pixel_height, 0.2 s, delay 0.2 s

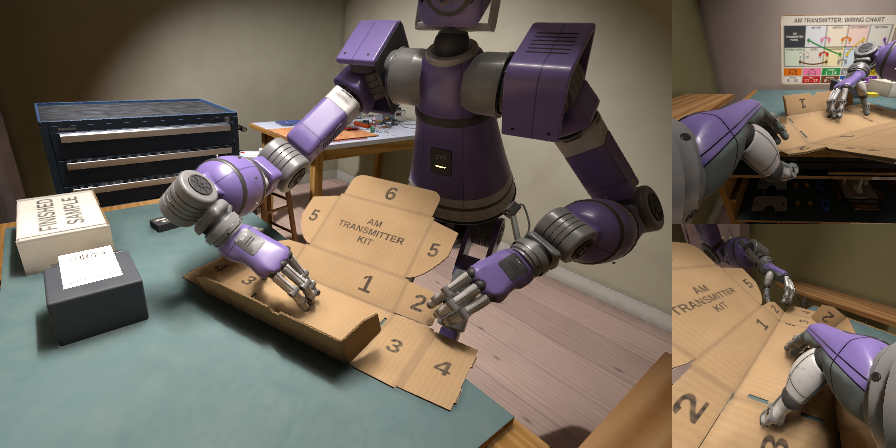R -69 388 596, 31 90 31, 82 -9 -56, 96, tips 17 -11 123, 21 106 124, 4 106 126, -13 108 122. L 194 371 535, -61 77 19, 57 27 77, 41, tips 15 -19 124, 21 -75 125, 4 -75 125, -12 -76 122. Base. Camera 419, 2 41 91, 100 -5 0

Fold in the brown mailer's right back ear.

R287288018501500498491t488505500i500500500m500500500r498493502 L447308044497501491501t500500501m500500500r500500500 B500500500
